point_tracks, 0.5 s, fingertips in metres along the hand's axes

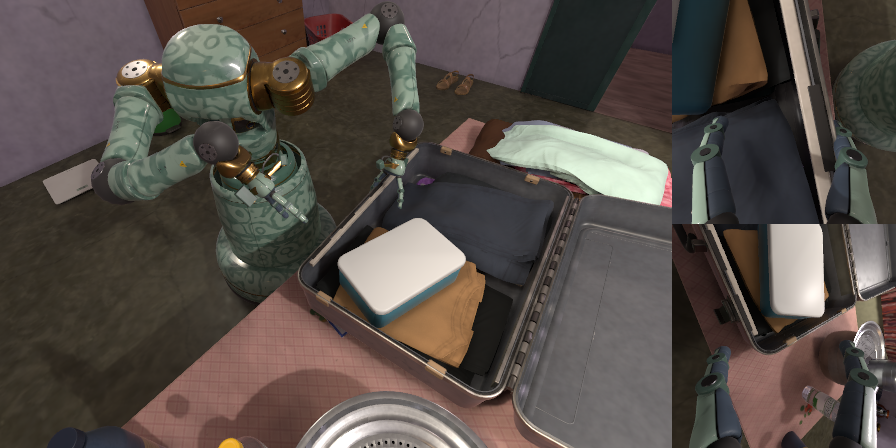R -76 -14 592, 64 65 40, 45 10 -89, 83, tips 0 -49 97, 0 49 97. L 118 -66 808, -25 89 38, -63 -45 63, 80, tips 0 41 99, 0 -49 97. Camera 666, -4 -68 -74
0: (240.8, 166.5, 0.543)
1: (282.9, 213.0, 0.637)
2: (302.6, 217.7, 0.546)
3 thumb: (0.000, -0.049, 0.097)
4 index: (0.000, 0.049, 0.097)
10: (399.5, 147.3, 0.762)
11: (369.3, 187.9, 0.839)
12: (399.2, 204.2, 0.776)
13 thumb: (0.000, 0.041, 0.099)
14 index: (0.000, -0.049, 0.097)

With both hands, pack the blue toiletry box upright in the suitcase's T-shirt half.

0: (240.8, 166.9, 0.543)
1: (282.9, 213.4, 0.637)
2: (302.7, 218.2, 0.545)
3 thumb: (0.000, -0.050, 0.096)
4 index: (0.000, 0.050, 0.096)
10: (398.7, 146.7, 0.763)
11: (369.1, 187.7, 0.840)
12: (398.5, 203.5, 0.777)
13 thumb: (0.000, 0.041, 0.100)
14 index: (0.000, -0.049, 0.096)
